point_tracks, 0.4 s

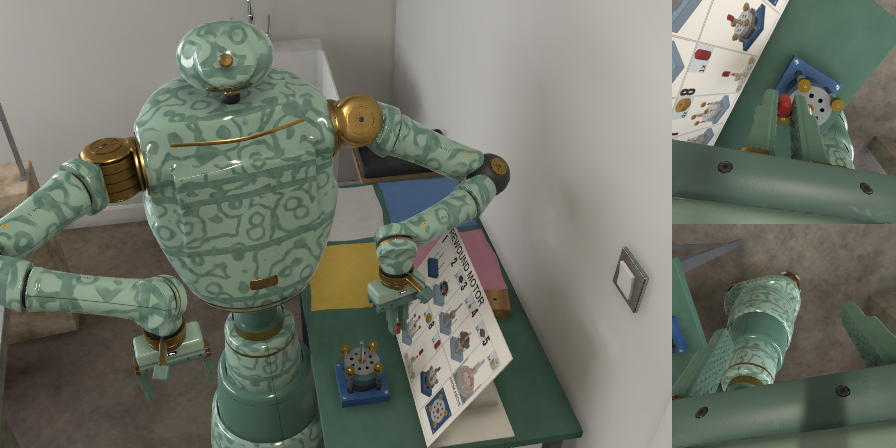R -279 284 1274, 3 77 64, -94 23 -24, 98. L 129 213 1493, 7 84 54, -90 29 -33, 13. Base. Camera 1335, -2 -77 -63
0: (166.4, 337.0, 1.197)
1: (210.9, 372.5, 1.288)
2: (145.4, 391.4, 1.260)
10: (395.5, 279.5, 1.428)
11: (389.9, 327.6, 1.488)
12: (403.5, 322.4, 1.499)
base: (0.000, 0.000, 0.000)

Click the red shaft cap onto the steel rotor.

0: (166.4, 336.8, 1.197)
1: (211.0, 372.3, 1.288)
2: (145.5, 391.2, 1.260)
10: (362.8, 286.5, 1.462)
11: (358.6, 332.6, 1.524)
12: (370.7, 329.2, 1.531)
